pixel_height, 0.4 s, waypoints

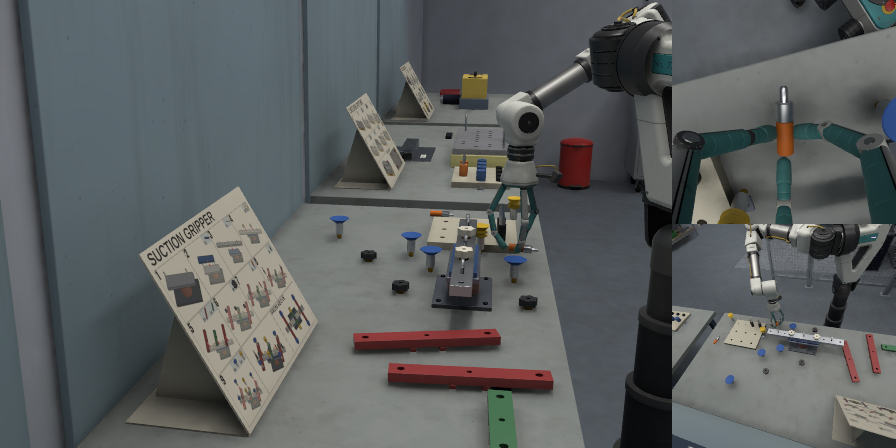R 413 553 1763, 0 100 0, -82 0 -57, 23, tips 0 -13 199, 13 8 201, -23 13 199. Base. Camera 603, 0 27 96, 100 0 0

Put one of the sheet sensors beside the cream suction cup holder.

R510220106500500500485t500506498i493491497m500500500 B500500500
